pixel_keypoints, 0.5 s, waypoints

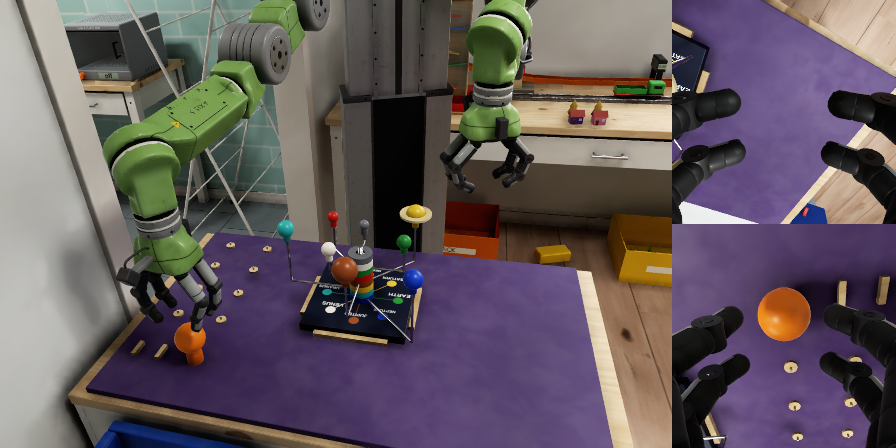R -233 133 796, 6 85 52, -94 -12 30, 51, tips 19 -33 147, 18 33 147, -18 33 147, -18 -33 147. L 256 -68 905, 6 85 52, 98 -15 13, 50, tips 19 33 132, 18 -33 132, -18 -33 132, -18 33 132. Base. Camera 1408, -6 -85 -52

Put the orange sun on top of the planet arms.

R336561525373661522332648523t500500500i500501500m500500500r500500500 L652342500665436501625445500t500500500i500500500m500499500r500501500 B500500500
